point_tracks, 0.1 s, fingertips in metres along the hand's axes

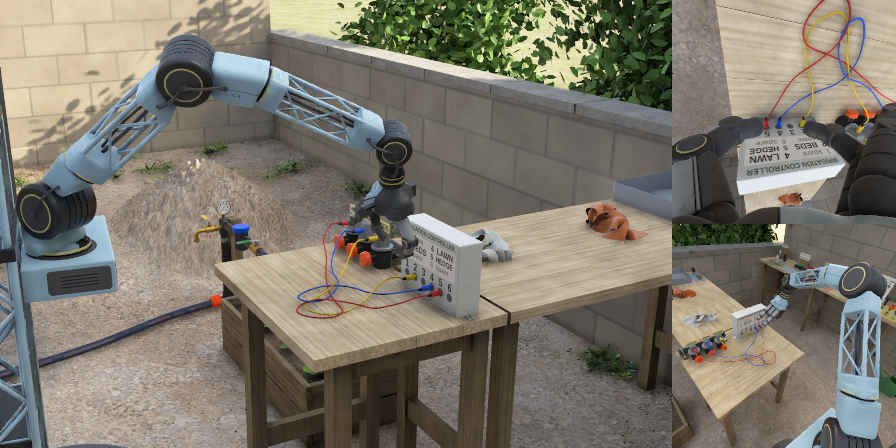R 130 51 2005, 3 82 58, -53 -48 70, 50, tips 0 -38 160, 30 123 158, 0 35 161, -30 125 157. Camera 883, 0 -95 -32
0: (390.5, 202.3, 1.936)
1: (398.6, 251.7, 1.981)
2: (381.6, 237.1, 2.030)
3 thumb: (0.000, -0.038, 0.160)
4 index: (0.030, 0.123, 0.158)
5 middle: (0.000, 0.035, 0.161)
6 ring: (-0.030, 0.125, 0.157)

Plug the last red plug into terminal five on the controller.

0: (390.4, 202.2, 1.935)
1: (398.3, 251.7, 1.980)
2: (381.1, 236.9, 2.029)
4 index: (0.030, 0.125, 0.157)
5 middle: (0.000, 0.036, 0.162)
